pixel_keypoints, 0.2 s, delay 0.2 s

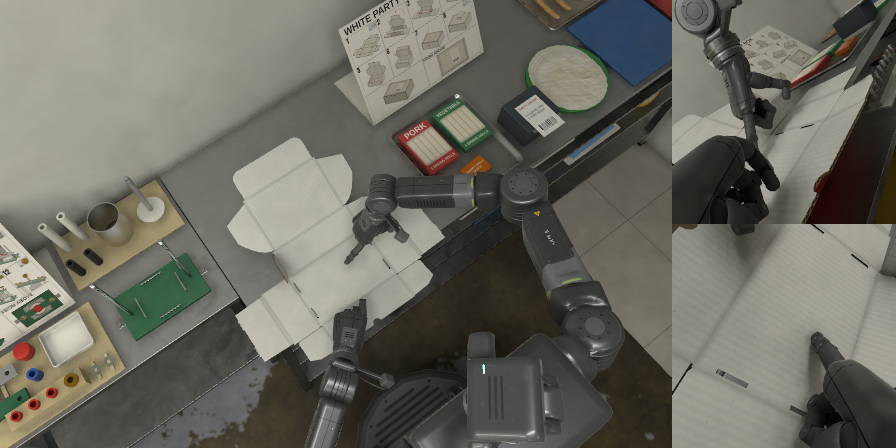R 120 34 1530, 45 16 88, -77 56 29, 67, tips 15 16 107, 28 152 84, 6 44 75, -10 40 66, -21 39 60. L 59 240 1459, 12 -3 99, -14 99 5, 28, tips 17 -17 107, 16 -77 109, 6 -44 74, -10 -40 65, -21 -39 59. Base. Camera 2261, -5 -40 -91

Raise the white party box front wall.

R525515509557509506537533507t500500500i500491513m500500500r500500500l500499500 L513625480515642478519608484t498502500i500499499m500500501l500500501 B500500500
